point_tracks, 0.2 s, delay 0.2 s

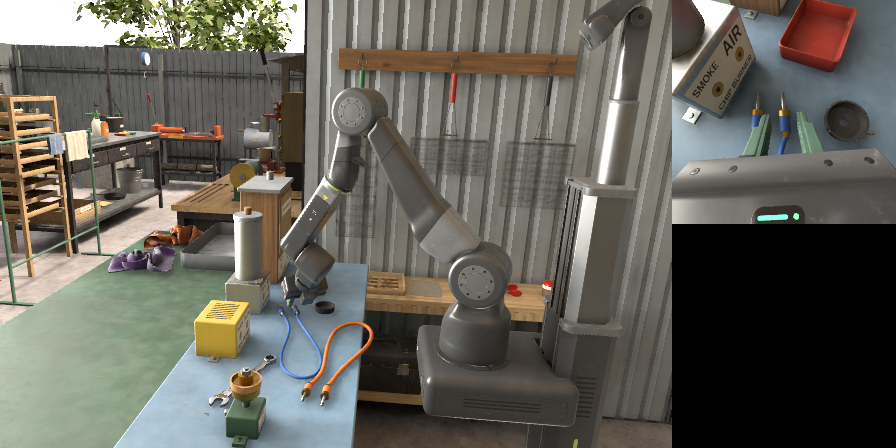R -108 215 1431, -27 54 80, 93 -6 35, 32. Base. Camera 618, 3 -97 -26
0: (305.8, 281.1, 1.335)
1: (287.2, 301.4, 1.422)
2: (305.2, 299.3, 1.440)
base: (0.000, 0.000, 0.000)

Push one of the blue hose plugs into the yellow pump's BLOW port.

0: (305.1, 289.4, 1.346)
1: (286.3, 308.6, 1.433)
2: (304.1, 306.3, 1.452)
